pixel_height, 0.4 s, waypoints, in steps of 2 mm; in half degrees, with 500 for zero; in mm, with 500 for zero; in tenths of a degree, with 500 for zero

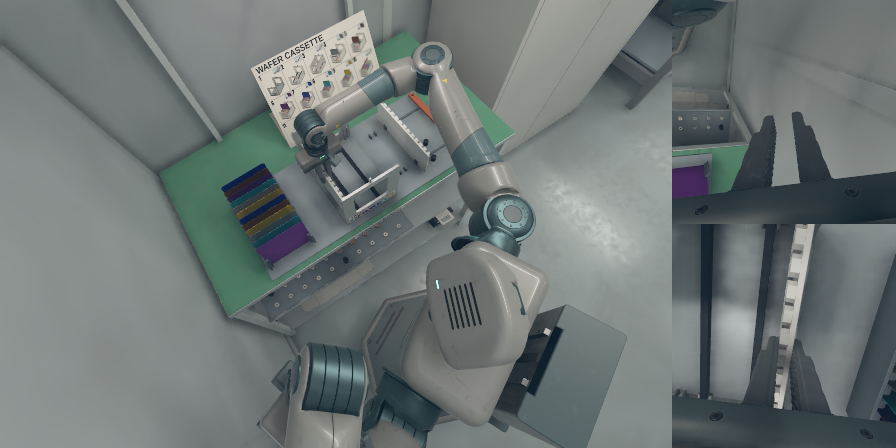R -149 990 562, 0 100 1, -84 1 -54, 14. L -160 644 -61, -40 90 -18, -55 -39 -74, 20. Base. Camera 1948, -11 92 37, 99 12 0

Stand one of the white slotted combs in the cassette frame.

R325176478500500500486 L285403652500500500500 B500500500
